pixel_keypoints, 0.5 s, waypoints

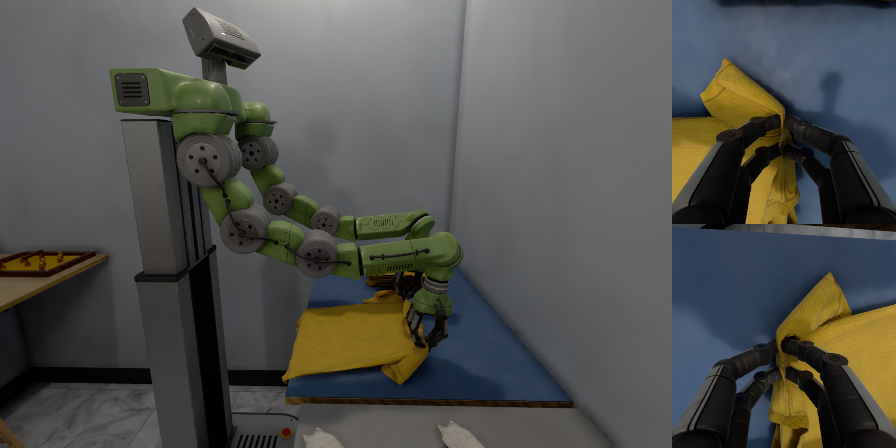R 226 307 882, -14 96 24, -99 -14 -1, 0, tips 18 -9 146, 18 3 144, -18 7 147, -18 -9 147. L 235 238 1159, -14 96 24, 99 15 0, 0, tips 18 6 145, 18 -9 146, -18 -6 147, -18 6 143. Base. Camera 563, -1 -97 -24

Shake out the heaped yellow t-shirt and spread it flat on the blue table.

R599615502592678502585676502t500546462i500448445m500444439r500557437 L577557501572606500567604500t500458464i500555442m500554440r500450450 B500500500
